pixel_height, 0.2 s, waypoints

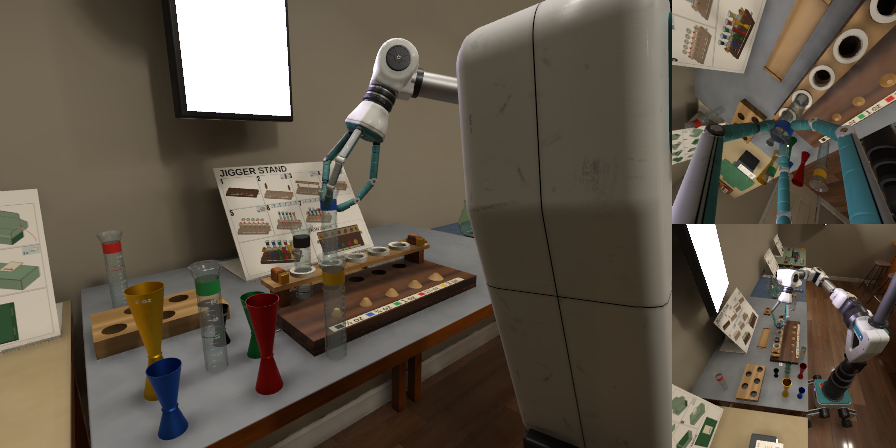R -12 106 690, -45 88 -15, 63 20 -75, 28, tips 0 -22 199, 16 9 199, -18 10 199. Base. Camera 308, -1 21 98, 100 3 0

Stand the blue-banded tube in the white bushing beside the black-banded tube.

R331202201500500500485t499514496i496497499m513485494 B500500500
